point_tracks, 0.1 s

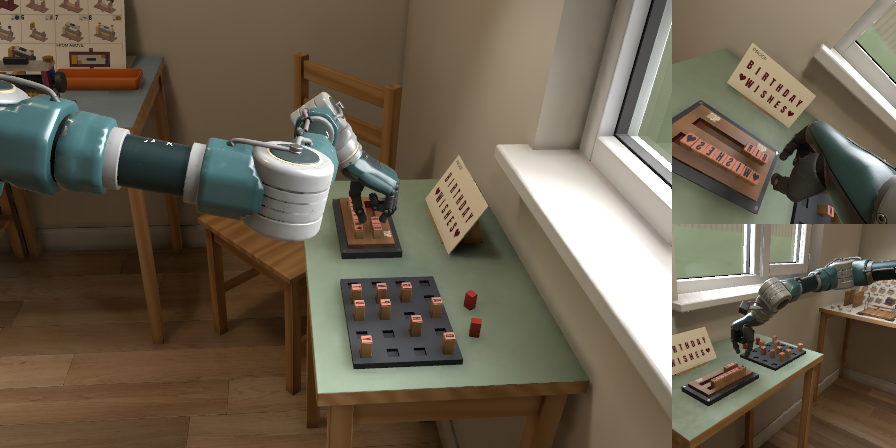R 68 -14 1164, -3 84 54, 100 -1 8, 11, tips 15 28 124, 15 65 125, 6 43 72, -10 41 65, -22 39 59. Base. Camera 687, 3 -85 -53
0: (376.8, 156.1, 1.100)
1: (363.9, 215.2, 1.163)
2: (380.6, 215.0, 1.166)
3: (0.015, 0.028, 0.124)
4: (0.015, 0.065, 0.125)
5: (0.006, 0.043, 0.072)
6: (-0.010, 0.041, 0.065)
7: (-0.022, 0.039, 0.059)
base: (0.000, 0.000, 0.000)

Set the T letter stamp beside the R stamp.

0: (371.4, 171.5, 1.054)
1: (358.0, 232.2, 1.117)
2: (375.8, 231.9, 1.120)
3: (0.015, 0.028, 0.125)
4: (0.015, 0.064, 0.125)
5: (0.006, 0.043, 0.074)
6: (-0.010, 0.040, 0.066)
